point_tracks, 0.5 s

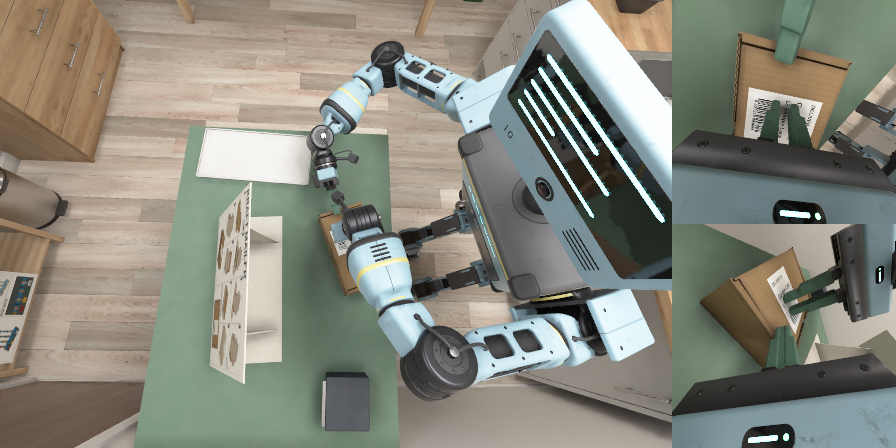R 2 -40 893, 23 97 10, -8 12 -99, 0. L 36 20 875, -9 11 99, 95 -30 12, 13. Base. Camera 1770, 5 -28 -96
0: (326.1, 169.0, 0.881)
1: (335.9, 209.1, 0.903)
2: (335.3, 209.6, 0.883)
10: (353.8, 225.8, 0.757)
11: (353.0, 228.4, 0.877)
12: (342.3, 231.9, 0.874)
base: (0.000, 0.000, 0.000)

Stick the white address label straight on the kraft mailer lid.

0: (325.7, 170.6, 0.888)
1: (335.4, 210.3, 0.911)
2: (334.8, 211.0, 0.892)
10: (356.1, 233.8, 0.754)
11: (359.0, 233.7, 0.876)
12: (340.1, 239.9, 0.870)
